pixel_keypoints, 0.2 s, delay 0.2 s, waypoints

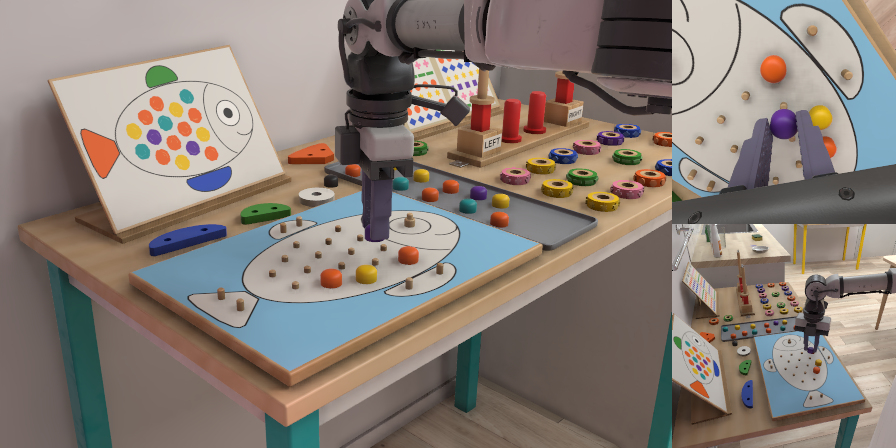R 45 -1 914, 0 92 39, 23 38 -89, 23. Base. Camera 1200, -1 -92 -40

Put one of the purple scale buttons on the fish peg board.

R541379512535523500541533523
